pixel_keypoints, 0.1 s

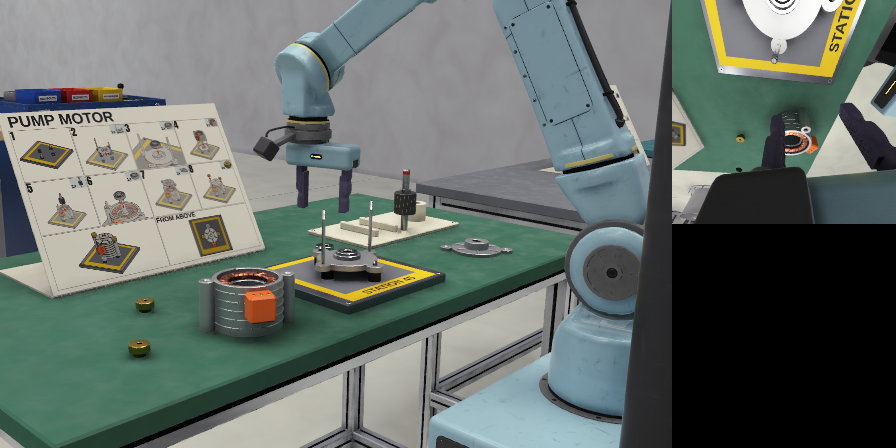R -44 -37 1160, -3 97 23, 91 13 -40, 56. Camera 382, 2 -97 -23

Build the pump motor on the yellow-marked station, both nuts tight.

R454362461433480471472493453
